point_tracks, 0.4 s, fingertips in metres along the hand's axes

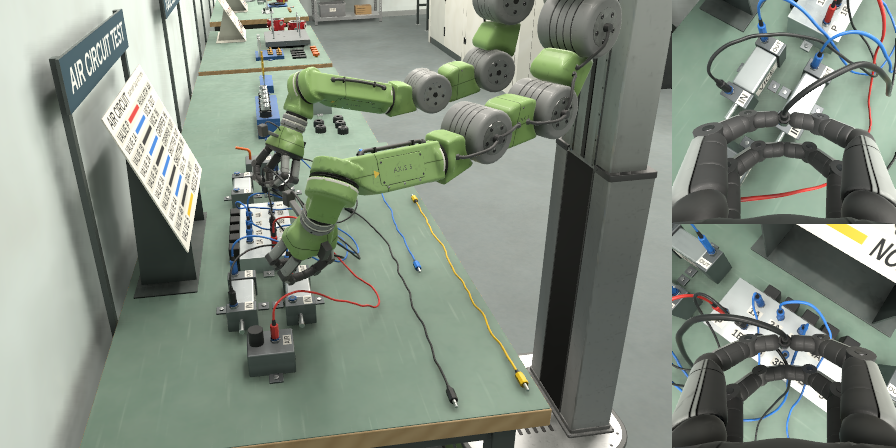R -155 -79 1510, -36 93 7, -69 -31 66, 7, tips 20 -11 130, 18 13 130, -18 5 131, -18 -5 131. L -73 86 1188, -28 60 75, 81 -28 52, 7, tips 18 11 130, 18 -12 130, -18 -5 129, -18 5 129. Base. Camera 709, -4 -90 -44
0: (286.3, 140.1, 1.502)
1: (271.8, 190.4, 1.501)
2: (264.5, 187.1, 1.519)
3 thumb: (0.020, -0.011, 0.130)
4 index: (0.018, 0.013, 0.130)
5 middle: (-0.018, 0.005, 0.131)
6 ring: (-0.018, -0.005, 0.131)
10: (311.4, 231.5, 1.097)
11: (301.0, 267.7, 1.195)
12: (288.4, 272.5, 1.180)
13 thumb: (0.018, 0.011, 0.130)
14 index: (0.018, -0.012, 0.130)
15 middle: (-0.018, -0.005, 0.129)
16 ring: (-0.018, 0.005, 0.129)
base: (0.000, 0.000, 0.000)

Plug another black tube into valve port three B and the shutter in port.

0: (288.9, 149.2, 1.515)
1: (271.4, 197.8, 1.511)
2: (266.2, 195.5, 1.524)
3 thumb: (0.019, 0.004, 0.120)
4 index: (0.018, -0.010, 0.115)
5 middle: (-0.018, -0.019, 0.112)
6 ring: (-0.018, 0.020, 0.112)
10: (307.8, 235.4, 1.106)
11: (293.8, 268.4, 1.204)
12: (284.8, 272.0, 1.193)
13 thumb: (0.019, -0.003, 0.121)
14 index: (0.017, 0.011, 0.114)
15 middle: (-0.018, 0.015, 0.115)
16 ring: (-0.018, -0.014, 0.115)
